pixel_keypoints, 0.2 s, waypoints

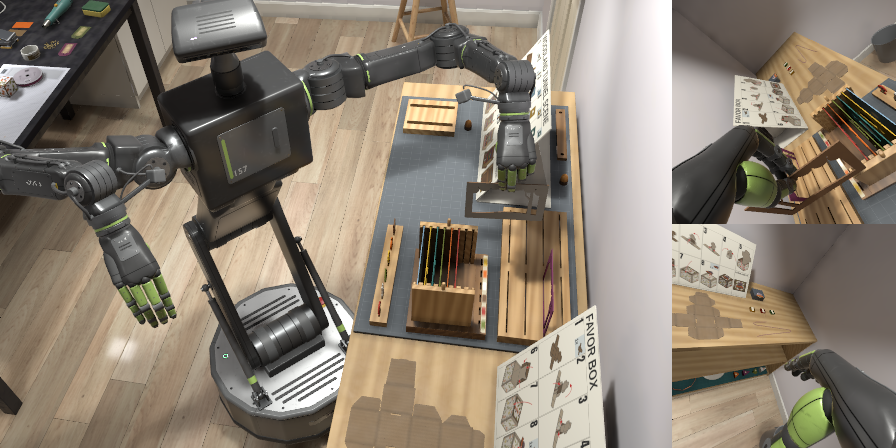R -319 120 1205, 7 67 74, 54 60 -59, 96, tips 15 -12 123, 21 106 124, 4 106 125, -13 107 122, -28 104 102. L 362 -86 1443, 18 67 72, 15 -74 66, 0, tips 15 -39 125, 24 -52 126, 6 -53 126, -10 -42 59, -22 -41 54. Base. Camera 1332, -7 -67 -74

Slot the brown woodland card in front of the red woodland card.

R301535500 L653386491656450487651458489t501492498i499504499m500503499r500500501l501500500 B500500500
